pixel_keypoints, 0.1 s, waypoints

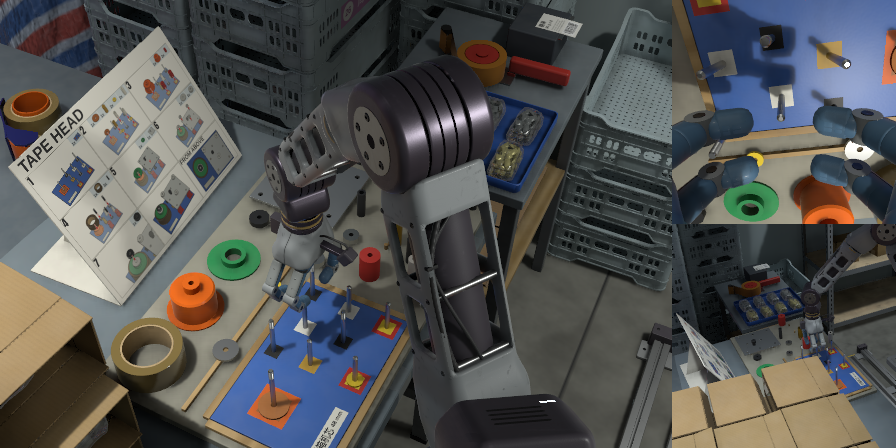R -48 99 1346, 0 69 72, -55 60 -58, 36, tips 18 -26 130, 18 26 130, -18 26 131, -18 -26 130. Base. Camera 1169, 0 -69 -72

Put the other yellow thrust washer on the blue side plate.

R443490533455552530438584532t500500500i500500500m500501500r500500500 B500500500
